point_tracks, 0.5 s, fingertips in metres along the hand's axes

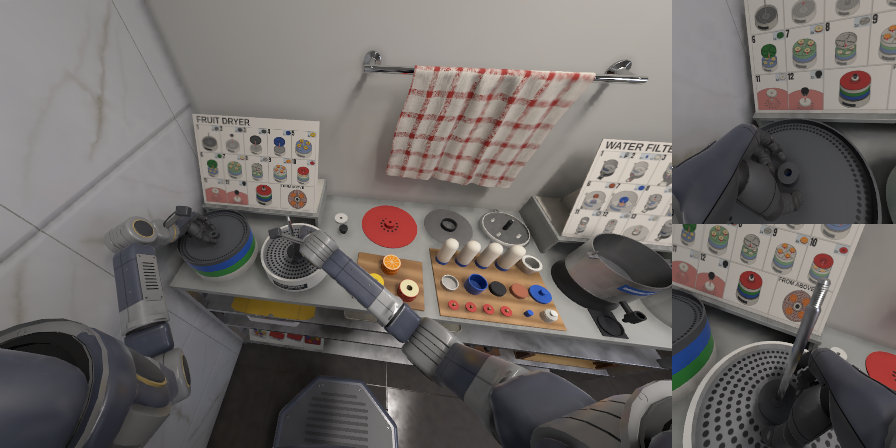R -125 81 733, -42 56 72, 11 -75 65, 48, tips 15 4 125, 15 89 125, 6 43 69, -10 41 61, -21 40 56. L -392 32 730, 39 46 80, 37 71 -59, 27, tips 16 -17 125, 15 -76 125, 6 -43 74, -10 -40 66, -21 -39 60. Base. Head 5 50. Camera 1500, 0 -64 -77
0: (308.4, 228.0, 0.647)
1: (293.4, 257.4, 0.711)
2: (298.0, 239.9, 0.755)
3 thumb: (0.015, 0.004, 0.125)
4 index: (0.015, 0.089, 0.125)
5 middle: (0.006, 0.043, 0.069)
6 ring: (-0.010, 0.041, 0.061)
7 little: (-0.021, 0.040, 0.056)
10: (175.7, 214.5, 0.634)
11: (211.8, 238.6, 0.716)
12: (211.1, 227.6, 0.744)
13 thumb: (0.016, -0.017, 0.125)
14 index: (0.015, -0.076, 0.125)
15 middle: (0.006, -0.043, 0.074)
16 ring: (-0.010, -0.040, 0.066)
17 little: (-0.021, -0.039, 0.060)
base: (0.000, 0.000, 0.000)
head: (0.088, 0.873)

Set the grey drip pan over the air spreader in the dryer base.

0: (308.3, 227.9, 0.648)
1: (293.3, 257.4, 0.712)
2: (298.0, 239.7, 0.756)
3 thumb: (0.015, 0.003, 0.125)
4 index: (0.015, 0.090, 0.125)
5 middle: (0.006, 0.043, 0.074)
6 ring: (-0.010, 0.041, 0.064)
7 little: (-0.021, 0.040, 0.059)
10: (176.5, 215.0, 0.636)
11: (212.2, 235.8, 0.726)
12: (211.9, 231.1, 0.738)
13 thumb: (0.015, -0.027, 0.124)
14 index: (0.015, -0.067, 0.125)
16 ring: (-0.010, -0.040, 0.065)
17 little: (-0.021, -0.040, 0.060)
head: (0.090, 0.870)
